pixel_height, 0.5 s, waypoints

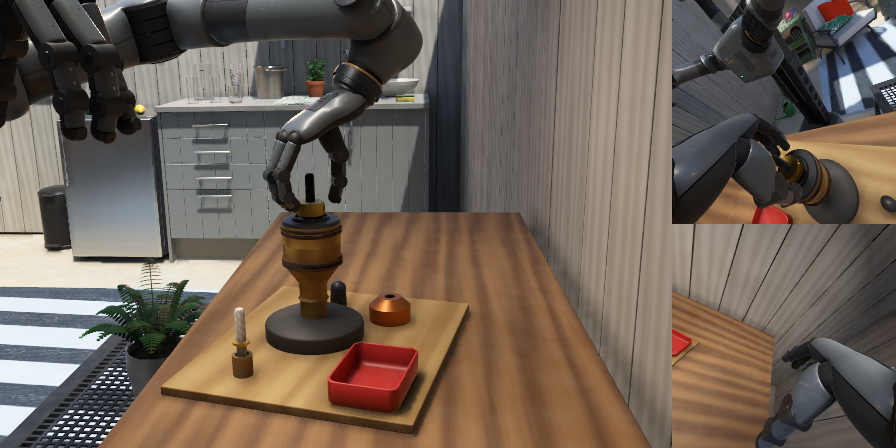R -199 47 501, 0 100 0, 89 0 -46, 96, tips 17 -13 122, 29 106 123, 6 107 125, -18 107 121. L -38 195 900, 0 100 0, 92 0 39, 49, tips 17 -13 124, 26 -78 125, 6 -79 125, -16 -80 121. Base. Camera 398, -1 25 97, 100 2 0

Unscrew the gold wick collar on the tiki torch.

R049113352t500500500 L309203192499499500484t500492500i500510500m500510500r500510500 B500500500
